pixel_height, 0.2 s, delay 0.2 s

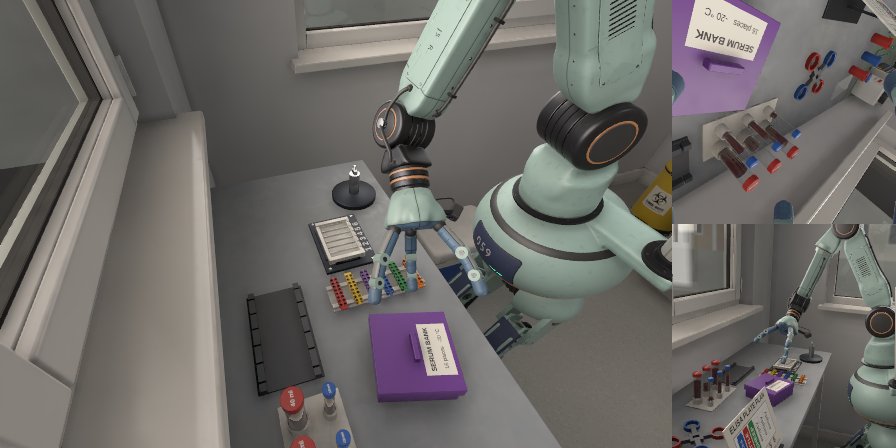R 125 413 291, 8 64 -77, -6 -76 -64, 142, tips 0 -82 146, 71 41 147, -71 41 147. Base. Camera 595, 0 69 72, 100 1 0

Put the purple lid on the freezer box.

done
